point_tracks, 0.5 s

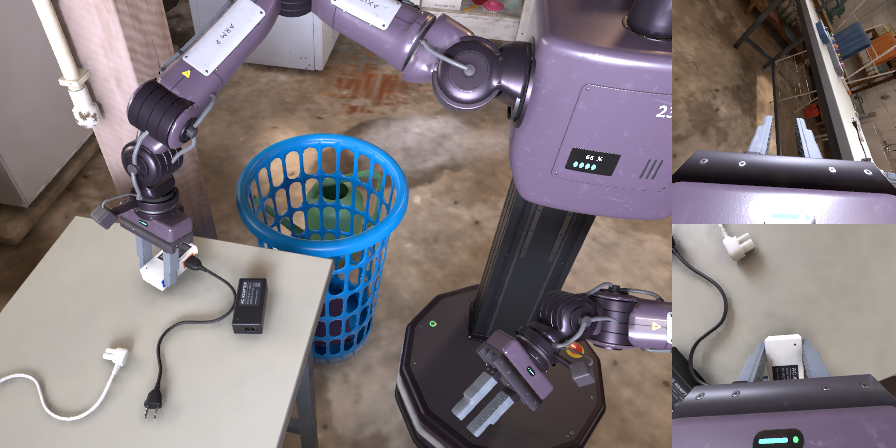R -292 77 901, -14 83 54, -84 -39 37, 45. L 191 277 781, -72 68 -13, -62 -72 -32, 30. Camera 1532, 0 -69 -72
0: (154.4, 208.1, 0.836)
1: (171.7, 277.9, 0.889)
2: (143.2, 261.4, 0.913)
10: (525.3, 356.9, 0.797)
11: (459.1, 406.4, 0.773)
12: (477.9, 427.3, 0.789)

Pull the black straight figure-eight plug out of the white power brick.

0: (177.1, 194.3, 0.802)
1: (190.1, 266.6, 0.857)
2: (165.6, 251.4, 0.878)
10: (505.9, 345.7, 0.808)
11: (427.9, 367.7, 0.791)
12: (436.9, 391.7, 0.812)
